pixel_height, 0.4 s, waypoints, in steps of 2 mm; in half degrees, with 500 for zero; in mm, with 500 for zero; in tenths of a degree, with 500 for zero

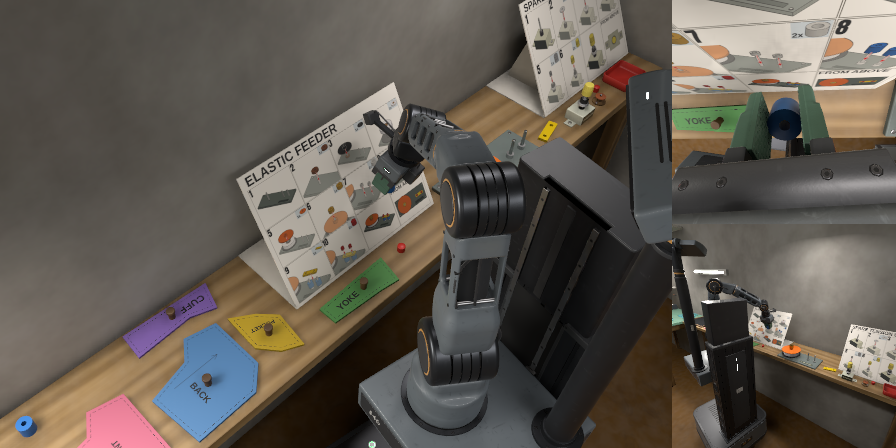R 106 944 944, -27 94 21, 63 0 77, 27. Base. Camera 1906, 0 75 66, 100 0 0

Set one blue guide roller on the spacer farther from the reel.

R386179481500500500473 B426502463
